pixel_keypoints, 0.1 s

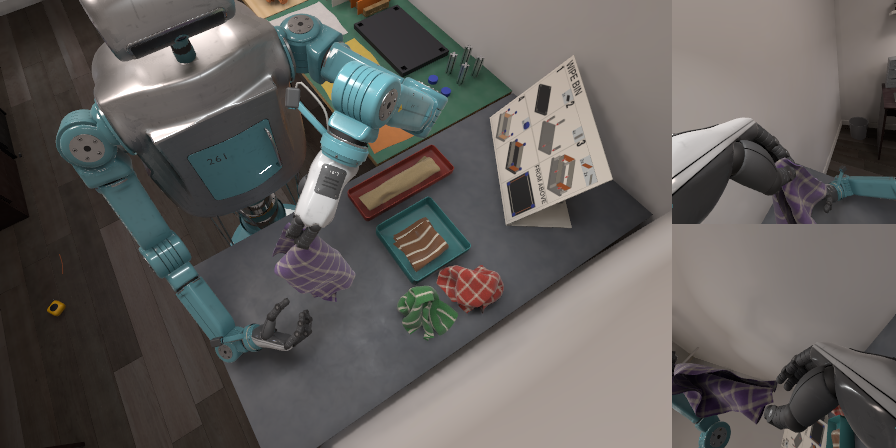R -95 193 818, 44 -85 -29, 80 52 -30, 34, tips 15 23 124, 21 71 126, 4 71 125. L -63 5 566, -39 43 82, 12 -85 51, 0, tips 15 -43 122, 20 -56 125, 5 -54 124. Base. Camera 1781, -5 -44 -90

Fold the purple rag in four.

R436687500447616501467639499t500499500i500499500m500500500 L486444500t503482492i500516493m500506497 B500500500
